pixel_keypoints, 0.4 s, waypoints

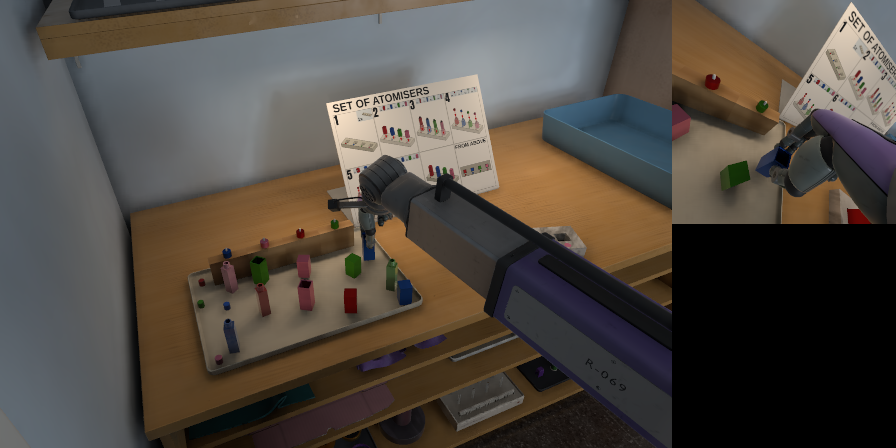R 69 28 998, 5 82 57, -6 -57 82, 18, tips 14 29 122, 24 62 123, 6 63 123, -8 28 68, -17 30 58. Base. Camera 1466, -5 -82 -57

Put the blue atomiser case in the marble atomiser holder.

R554392457554476465552467454t504525490i498486496m499488495r500500495l500500499 B500500500
